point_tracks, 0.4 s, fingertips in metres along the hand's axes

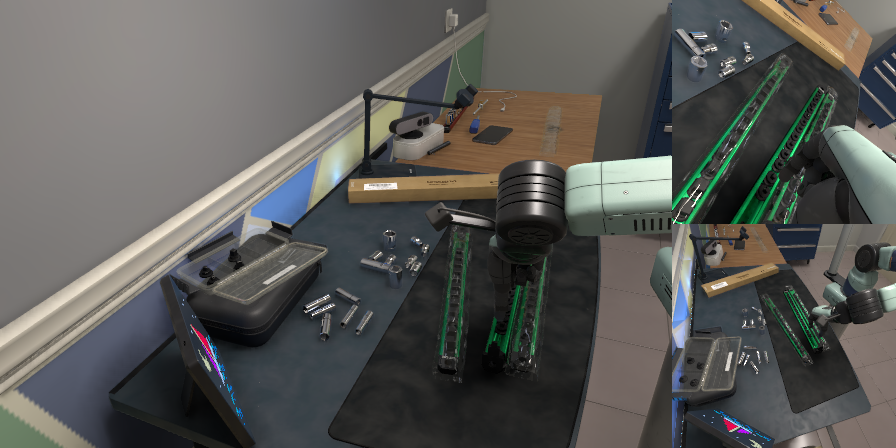R 237 109 781, 5 89 46, 26 -45 85, 25, tips 15 18 125, 15 73 126, 7 44 75, -10 40 66, -21 39 60. Camera 561, -5 -88 -47
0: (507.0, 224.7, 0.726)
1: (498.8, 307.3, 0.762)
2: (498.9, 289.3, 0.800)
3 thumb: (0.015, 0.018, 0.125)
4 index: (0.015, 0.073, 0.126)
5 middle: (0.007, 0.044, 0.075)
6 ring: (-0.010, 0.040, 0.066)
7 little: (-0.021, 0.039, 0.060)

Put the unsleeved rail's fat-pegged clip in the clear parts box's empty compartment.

0: (506.5, 236.7, 0.718)
1: (501.1, 314.7, 0.763)
2: (496.0, 305.7, 0.782)
3 thumb: (0.015, 0.032, 0.122)
4 index: (0.016, 0.058, 0.123)
5 middle: (0.007, 0.044, 0.073)
6 ring: (-0.010, 0.040, 0.064)
7 little: (-0.021, 0.039, 0.059)
